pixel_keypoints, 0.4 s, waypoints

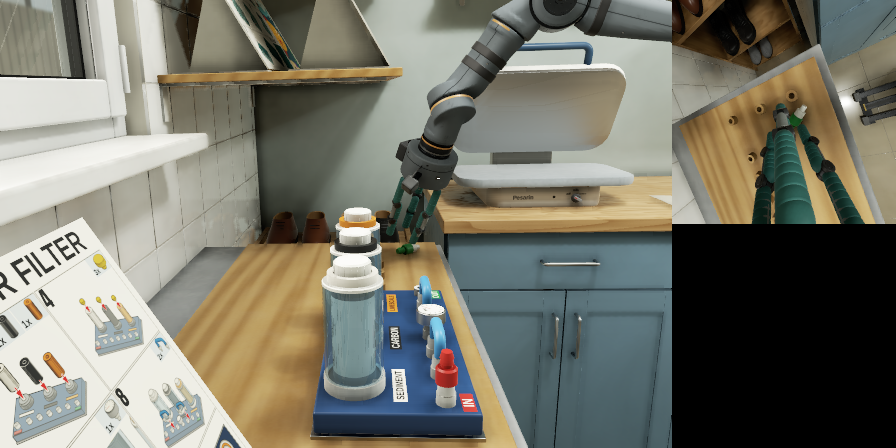R 146 11 1177, -21 77 60, 95 4 30, 44. Base. Camera 1207, -3 -97 -24

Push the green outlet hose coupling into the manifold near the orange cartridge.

R577449519552524507579524505 B500500500
